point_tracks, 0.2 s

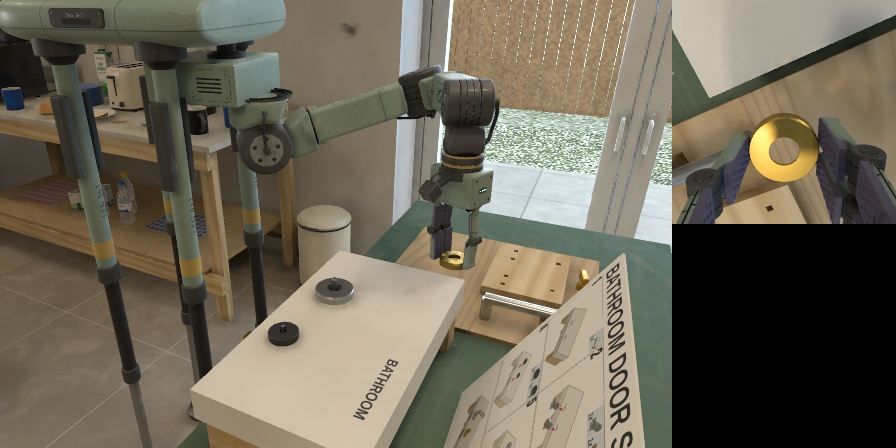R 198 46 840, 2 91 41, -63 -31 72, 47. Base. Camera 529, -1 -91 -42
0: (459.4, 182.7, 0.791)
1: (470.2, 258.0, 0.816)
2: (438.4, 244.2, 0.863)
base: (0.000, 0.000, 0.000)

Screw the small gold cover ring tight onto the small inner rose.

0: (448.2, 160.3, 0.769)
1: (466.1, 236.8, 0.792)
2: (431.6, 229.0, 0.833)
